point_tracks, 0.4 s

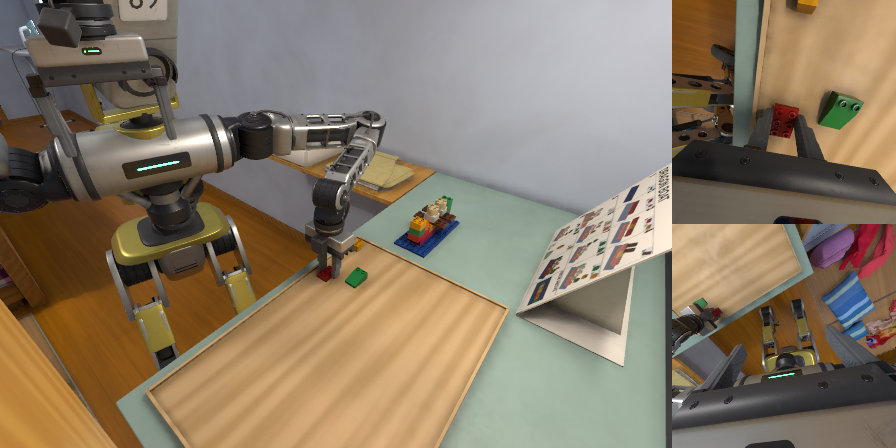R -289 -117 446, -1 83 56, -83 30 -47, 110. L -17 111 805, -1 83 56, 76 37 -53, 31. Base. Camera 563, 1 -83 -56
0: (85.1, 34.9, 0.379)
1: (172.3, 128.6, 0.477)
2: (62.9, 145.8, 0.415)
10: (328.3, 228.2, 0.738)
11: (336.1, 273.0, 0.792)
12: (320.5, 263.8, 0.819)
base: (0.000, 0.000, 0.000)

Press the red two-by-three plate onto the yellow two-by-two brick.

0: (85.0, 34.9, 0.379)
1: (172.3, 128.7, 0.476)
2: (62.9, 145.9, 0.415)
10: (346.2, 204.2, 0.727)
11: (347.9, 248.8, 0.789)
12: (341.5, 245.4, 0.799)
